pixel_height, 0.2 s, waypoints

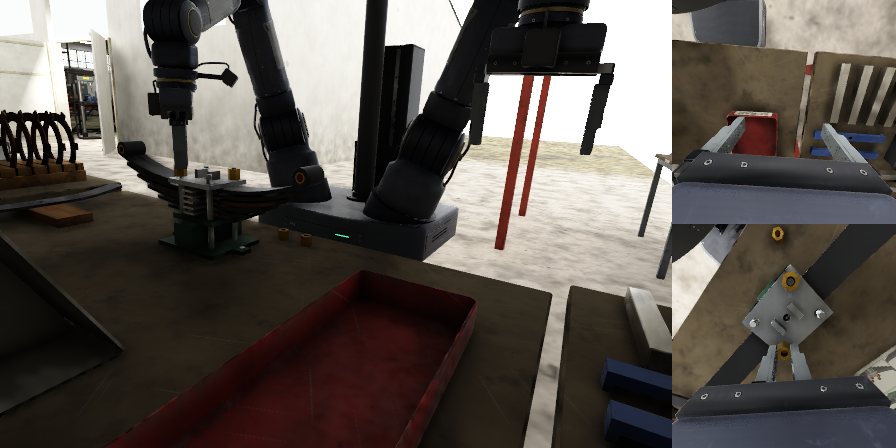R -269 104 714, 0 100 0, 30 0 -95, 18. L 231 24 489, 0 100 0, 85 0 -53, 110. Base. Camera 258, 1 28 96, 100 -5 0

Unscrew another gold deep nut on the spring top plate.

R180161153500439500494 L527138234 B500500500
